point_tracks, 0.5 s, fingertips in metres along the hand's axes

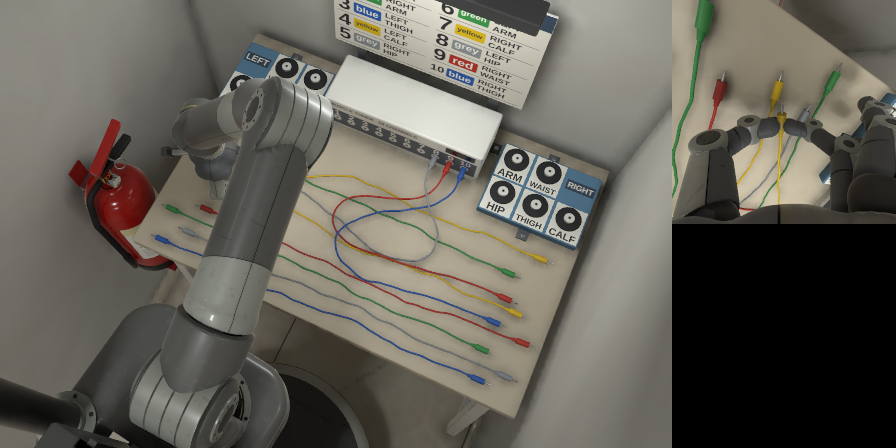R -242 -116 1593, 0 20 98, 3 -98 20, 3, tips 0 -17 158, 30 103 172, 0 9 161, -30 110 168. Base. Camera 1470, -3 -36 -93
0: (213.7, 152.6, 1.475)
1: (222.5, 174.2, 1.591)
2: (223.1, 163.9, 1.595)
3 thumb: (0.000, -0.017, 0.158)
4 index: (0.030, 0.103, 0.172)
5 middle: (0.000, 0.009, 0.161)
6 ring: (-0.030, 0.110, 0.168)
base: (0.000, 0.000, 0.000)

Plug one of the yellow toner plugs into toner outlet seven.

0: (210.9, 176.8, 1.474)
1: (219.4, 196.1, 1.590)
2: (219.4, 187.1, 1.594)
3 thumb: (0.000, -0.005, 0.151)
4 index: (0.030, 0.096, 0.176)
5 middle: (0.000, -0.011, 0.148)
6 ring: (-0.030, 0.102, 0.173)
base: (0.000, 0.000, -0.001)
